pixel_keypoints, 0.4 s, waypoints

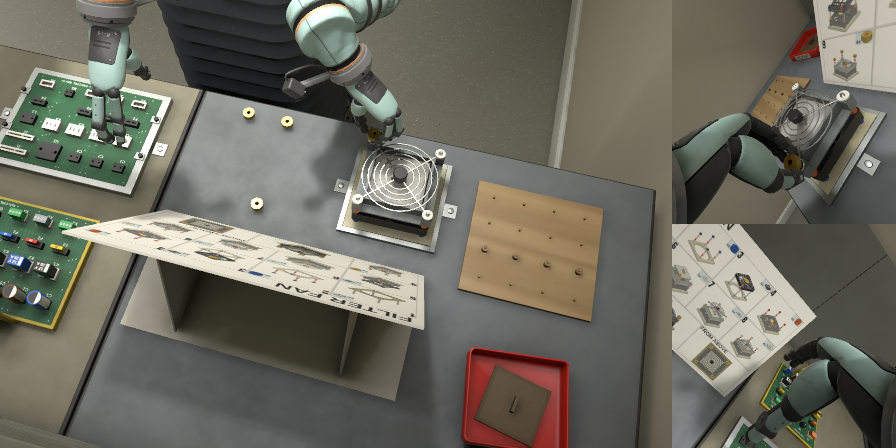R -262 -152 815, 0 39 92, -25 89 -38, 81, tips 13 -10 103, 18 89 104, 3 90 105. L 58 -138 965, 0 39 92, -87 -45 19, 16, tips 12 -23 105, 21 -51 106, 6 -52 106. Base. Camera 933, 0 -39 -92

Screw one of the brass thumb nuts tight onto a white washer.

R265231500 L542294502532358501543367504t502485496i498509497m499508496 B500500500
